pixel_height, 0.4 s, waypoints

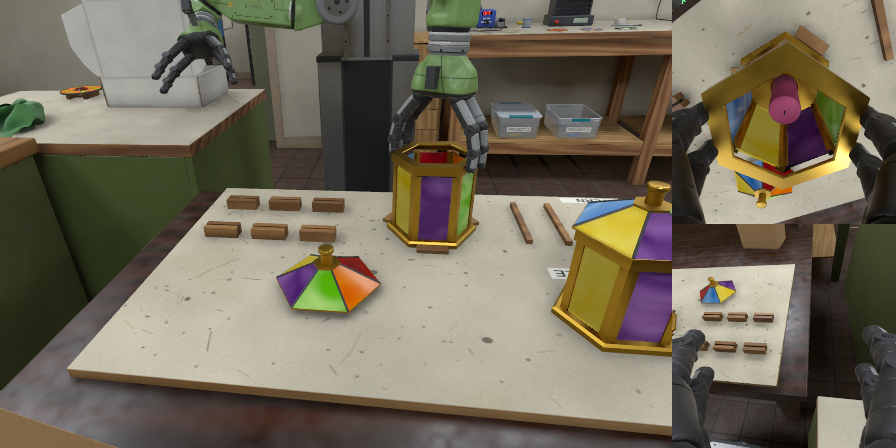R -294 155 940, 4 50 -86, -100 9 1, 126, tips 18 -74 147, 18 74 147, -18 74 147, -18 -74 147. L 151 243 675, -6 100 -7, 78 0 -62, 117, tips 18 67 147, 18 -66 147, -18 -66 147, -18 67 147. Base. Camera 395, -2 48 88, 100 4 0

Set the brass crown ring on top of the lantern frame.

R195076241500500500500 L434160140500500499485t500470503i500546501m500546501r500453501 B500500500
